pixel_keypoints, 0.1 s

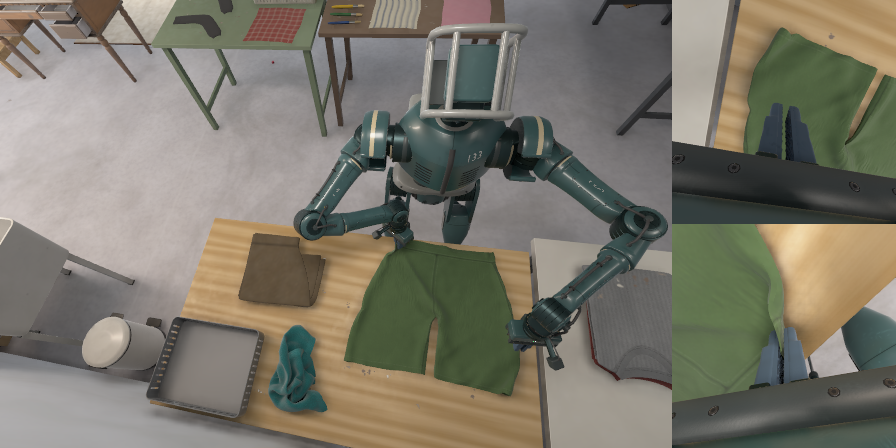R 238 78 1280, 18 58 80, -60 -58 55, 3. L 504 335 926, 9 63 77, -99 -5 15, 6. Base. Camera 2035, -11 -43 -90

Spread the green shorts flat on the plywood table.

R560502500563531503560527498 L696671529675696523688697522 B500500500
